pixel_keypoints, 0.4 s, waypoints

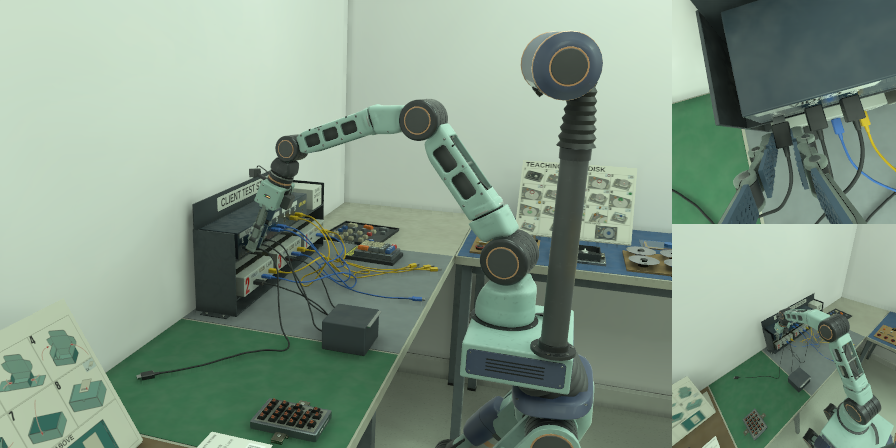R -214 48 1784, -38 85 37, 33 -25 91, 20. Base. Camera 1536, 2 -96 -27

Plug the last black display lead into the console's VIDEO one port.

R430466502414525507417522497 B500500500
